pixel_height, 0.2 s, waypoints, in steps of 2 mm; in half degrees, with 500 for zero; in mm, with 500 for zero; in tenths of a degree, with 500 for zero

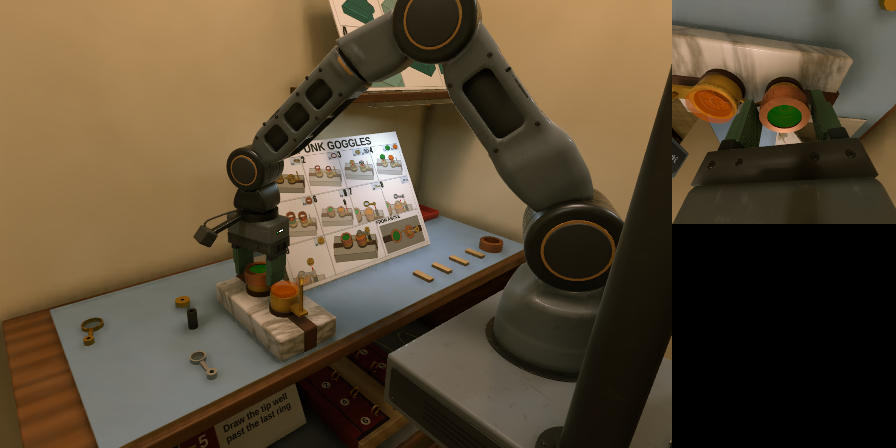R -124 351 669, 0 100 0, -85 0 53, 61. Base. Camera 1291, 1 36 93, 100 -3 0

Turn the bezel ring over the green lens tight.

R259269470500439500500 B500500500
